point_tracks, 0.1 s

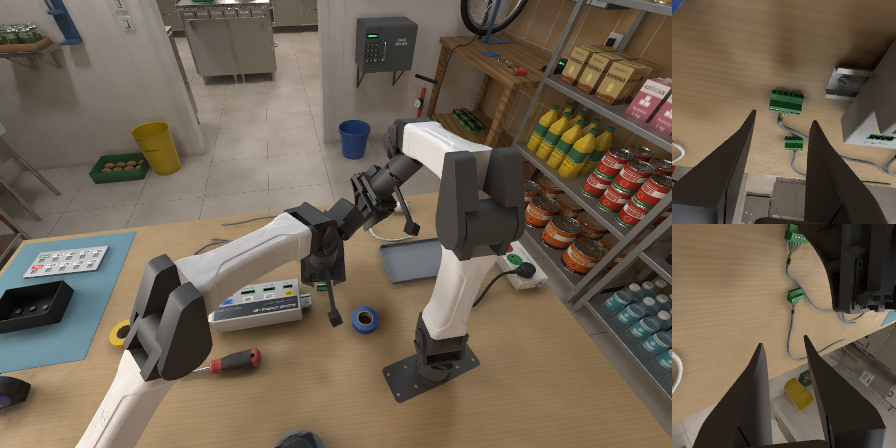R 63 6 713, -60 57 56, -70 -4 -72, 33. L -29 142 714, -4 35 94, -100 5 -6, 46. Camera 648, 0 -71 -70
0: (397.6, 193.8, 0.647)
1: (368.3, 225.9, 0.732)
2: (354.1, 225.2, 0.694)
10: (322.8, 273.0, 0.602)
11: (308.7, 283.4, 0.712)
12: (336.4, 281.8, 0.716)

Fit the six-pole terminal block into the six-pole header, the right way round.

0: (397.6, 194.0, 0.647)
1: (368.2, 226.1, 0.732)
2: (354.1, 225.3, 0.695)
10: (322.0, 274.2, 0.612)
11: (308.7, 284.6, 0.722)
12: (336.0, 282.8, 0.726)
